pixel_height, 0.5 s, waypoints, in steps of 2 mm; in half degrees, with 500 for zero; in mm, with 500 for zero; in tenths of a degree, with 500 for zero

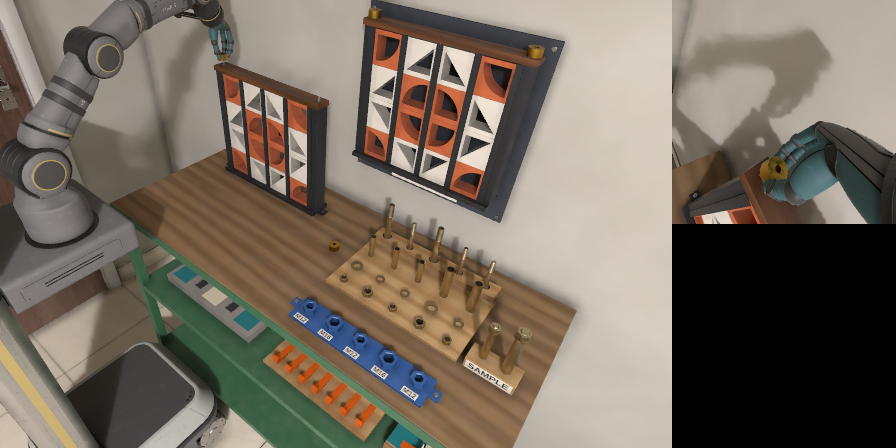R -308 431 1292, 0 100 0, 32 0 95, 21, tips 12 20 104, 18 54 106, 3 53 105. Base. Camera 1599, 3 63 78, 100 -4 0

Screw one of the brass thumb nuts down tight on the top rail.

R222055581500500500486t502513497i499489496m500497499 B500500500
